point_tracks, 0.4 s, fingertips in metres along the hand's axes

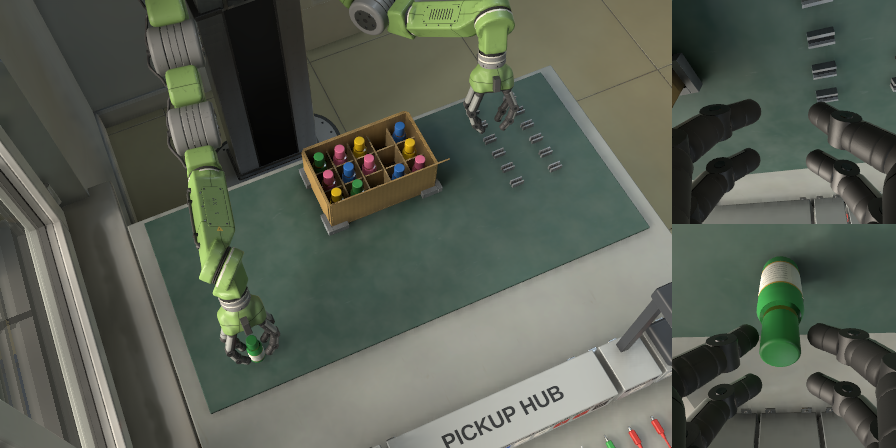R -167 256 1621, 18 72 68, 92 -37 15, 30, tips 19 -23 147, 18 23 147, -18 23 147, -18 -24 147. L 352 -233 1791, 10 78 62, 99 -15 3, 29, tips 18 23 146, 18 -23 147, -18 -24 147, -18 24 147. Base. Camera 1647, -4 -47 -88
0: (239.3, 309.6, 1.540)
1: (242.9, 351.6, 1.617)
2: (265.7, 342.1, 1.625)
3 thumb: (0.019, -0.023, 0.147)
4 index: (0.018, 0.023, 0.147)
5 middle: (-0.018, 0.023, 0.147)
6 ring: (-0.018, -0.024, 0.147)
10: (490.6, 73.9, 1.716)
11: (499.9, 119.4, 1.792)
12: (478.6, 122.5, 1.790)
13 thumb: (0.018, 0.023, 0.146)
14 index: (0.018, -0.023, 0.147)
15 middle: (-0.018, -0.024, 0.147)
16 ring: (-0.018, 0.024, 0.147)
base: (0.000, 0.000, 0.000)

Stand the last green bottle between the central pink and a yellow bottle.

0: (239.6, 309.5, 1.540)
1: (248.6, 349.2, 1.619)
2: (260.6, 344.2, 1.623)
3 thumb: (0.019, -0.018, 0.147)
4 index: (0.018, 0.015, 0.147)
6 ring: (-0.018, -0.023, 0.147)
10: (490.6, 73.8, 1.716)
11: (499.9, 119.3, 1.792)
12: (478.6, 122.4, 1.790)
16 ring: (-0.018, 0.023, 0.147)
